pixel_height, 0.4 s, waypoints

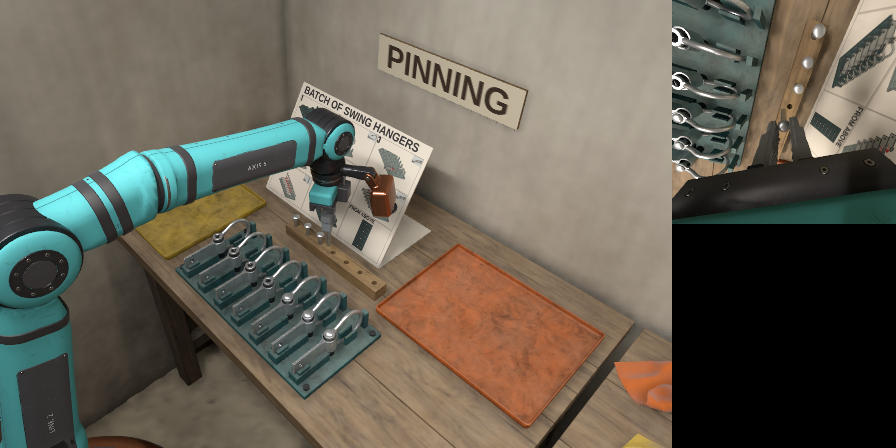R -14 772 880, 0 100 0, 28 0 96, 16. Base. Camera 900, 0 66 75, 100 0 0

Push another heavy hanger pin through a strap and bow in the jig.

R325219141500500500484 B500500500
